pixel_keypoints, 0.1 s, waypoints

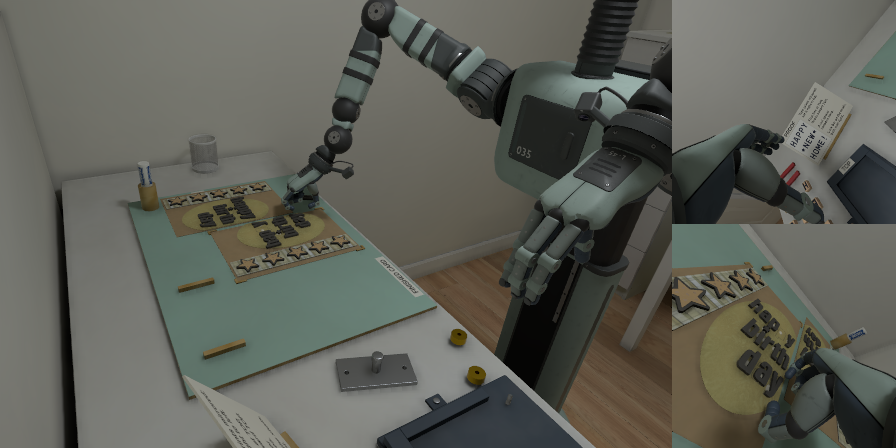R -89 -36 1150, -4 86 50, -94 13 -31, 22, tips 14 15 91, 14 63 91, 5 37 59, -9 34 53. L 200 40 421, -5 86 51, 87 -21 44, 81, tips 13 10 103, 18 -89 104, 3 -89 105, -11 -90 102. Base. Camera 584, 5 -86 -50

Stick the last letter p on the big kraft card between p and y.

R469400544477463539459463544t500501500i500500500m500500503r500499502 L753379501744542501673582500 B500500500
